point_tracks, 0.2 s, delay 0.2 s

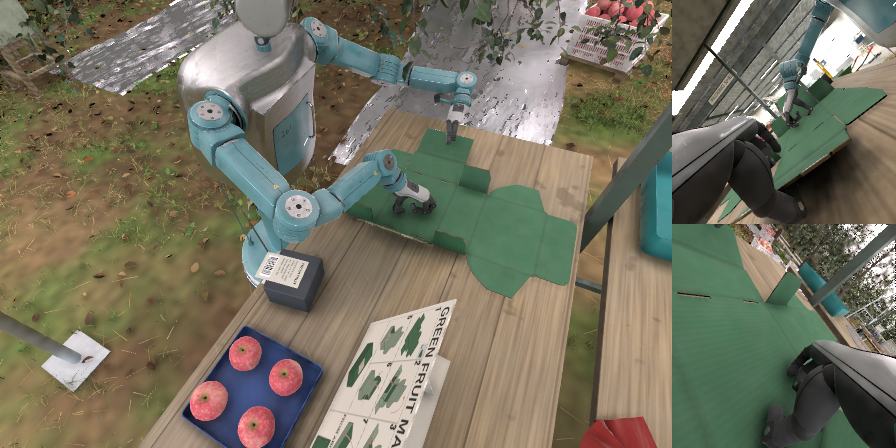R 230 -31 1048, 6 66 74, 99 5 -13, 30, tips 16 16 107, 16 78 107, 6 44 74. L 376 -265 1182, -11 93 35, 30 -31 90, 30, tips 16 -16 107, 16 -78 108, 6 -44 74. Base. Camera 810, -6 -62 -78
0: (416.3, 182.4, 0.958)
1: (403.4, 212.1, 1.051)
2: (420.4, 212.9, 1.044)
3: (0.016, 0.016, 0.107)
4: (0.016, 0.078, 0.107)
5: (0.006, 0.044, 0.074)
10: (454.6, 107.1, 1.139)
11: (446.6, 143.6, 1.204)
12: (446.4, 145.1, 1.159)
13: (0.016, -0.016, 0.107)
14: (0.016, -0.078, 0.108)
15: (0.006, -0.044, 0.074)
base: (0.000, 0.000, 0.000)

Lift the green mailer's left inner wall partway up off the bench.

0: (415.8, 186.0, 0.969)
1: (401.9, 214.9, 1.062)
2: (420.4, 216.1, 1.055)
3: (0.022, 0.013, 0.107)
4: (0.015, 0.083, 0.109)
5: (0.006, 0.043, 0.074)
10: (455.6, 95.4, 1.070)
11: (447.1, 134.3, 1.139)
12: (446.8, 136.3, 1.095)
